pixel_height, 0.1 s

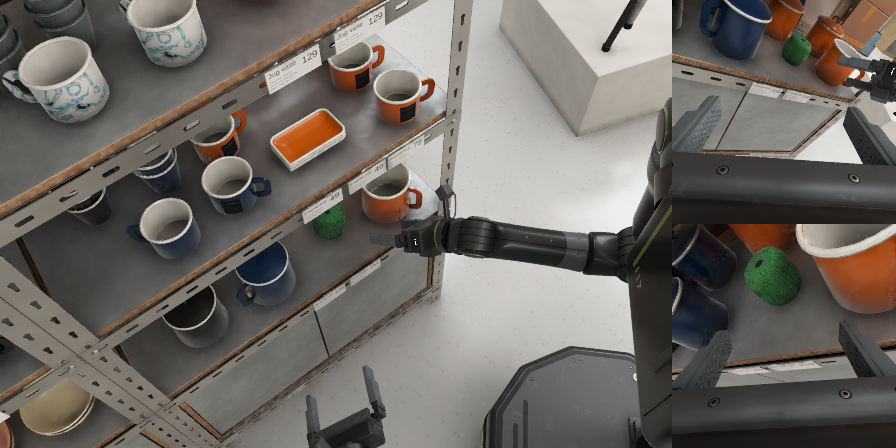R 8 1106 668, -76 50 41, 64 49 59, 96. L -99 1050 317, -17 27 95, 87 -41 28, 110. Camera 1204, -8 84 53, 100 10 0

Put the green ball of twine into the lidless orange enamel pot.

R370232099512505488500 L339388154500500500500
